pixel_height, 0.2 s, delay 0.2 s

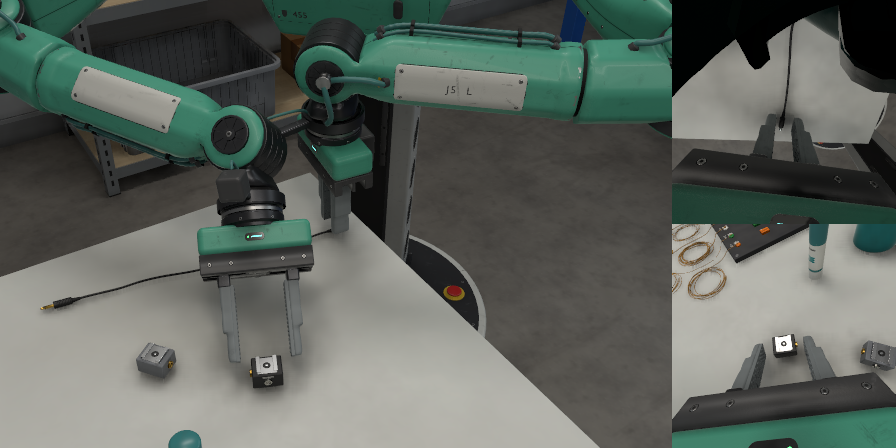R -64 550 505, 12 64 -76, -99 1 -15, 48. L 5 559 729, 2 100 2, -41 -1 91, 20. Camera 583, 1 62 79, 100 -1 0

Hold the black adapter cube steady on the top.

R264356024500500500494 L335219018500500500500
